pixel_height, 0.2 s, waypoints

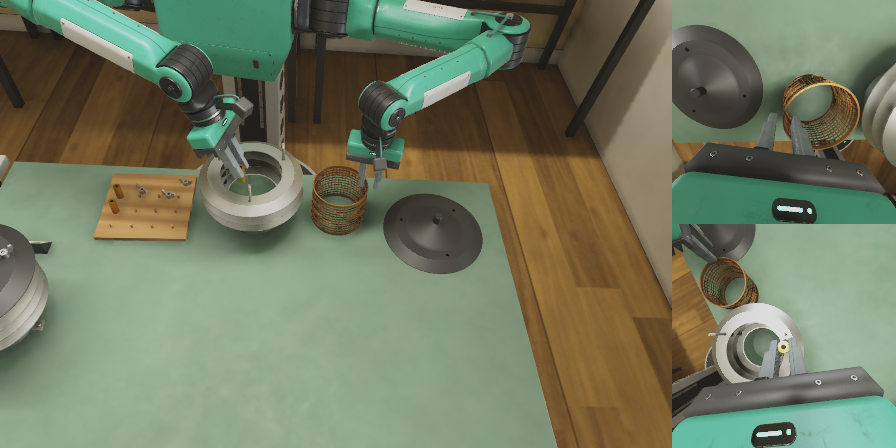R -132 707 679, 37 93 -10, -27 1 -96, 14. L 135 808 756, 0 100 0, -98 0 20, 22. Camera 945, 6 79 62, 100 -8 0

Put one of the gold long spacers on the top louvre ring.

R243169236500500500486
